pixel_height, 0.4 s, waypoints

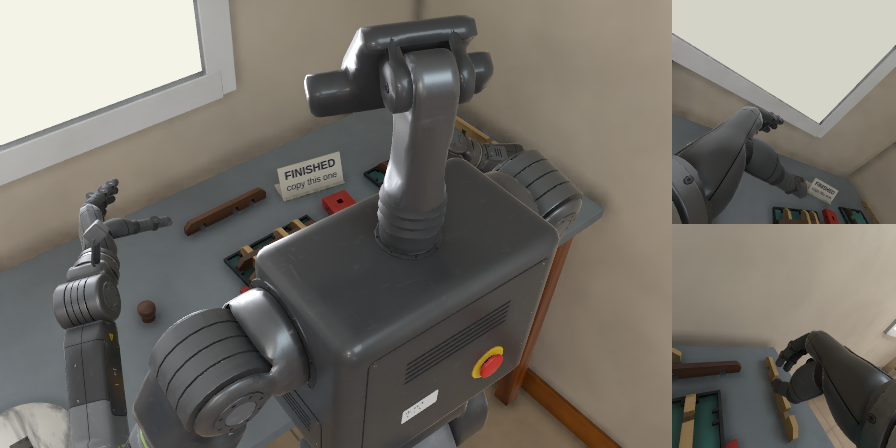R 384 948 1137, 38 88 28, 92 -40 -1, 18, tips 15 30 124, 24 63 125, 6 63 125, -10 40 66, -21 39 60. L -306 780 852, 53 22 82, 81 13 -57, 96, tips 15 12 123, 21 -106 124, 4 -106 125, -13 -107 122, -28 -104 102. Base. Camera 1057, 1 69 72, 100 -2 0

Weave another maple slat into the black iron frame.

R521182101522552513501t500499500i499500500m500500500r500500500l500500500 L137203278500500500500 B500500500
